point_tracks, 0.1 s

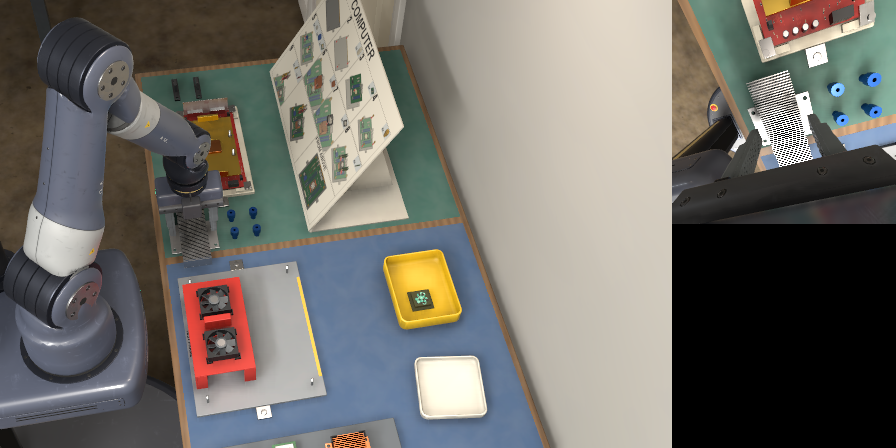R -257 2 1740, -5 60 80, 98 -14 17, 62. Base. Camera 2269, 6 -59 -80
0: (187.2, 182.2, 1.644)
1: (168.9, 227.5, 1.733)
2: (214.5, 221.2, 1.747)
base: (0.000, 0.000, 0.000)

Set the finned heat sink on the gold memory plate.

0: (187.4, 187.3, 1.655)
1: (169.2, 232.0, 1.744)
2: (214.5, 225.7, 1.758)
